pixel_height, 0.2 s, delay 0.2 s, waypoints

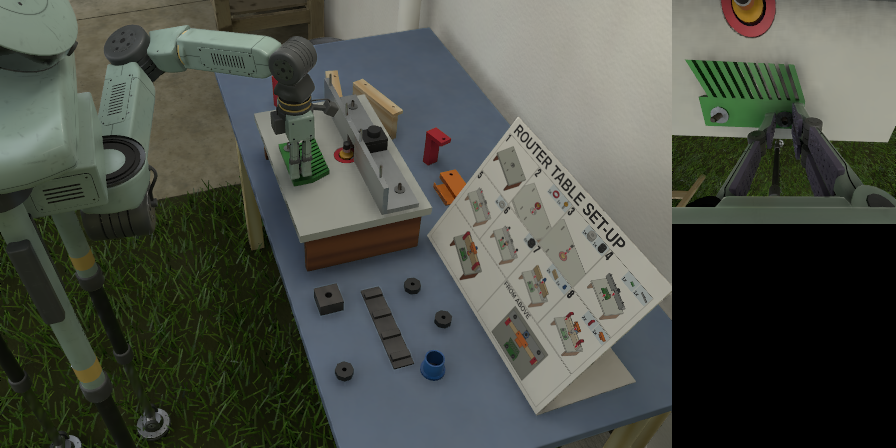R -74 873 1037, 0 100 0, 33 0 -94, 20. Base. Camera 1030, 0 71 70, 100 -1 0

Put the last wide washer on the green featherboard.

R297165154500501501495 B501501500
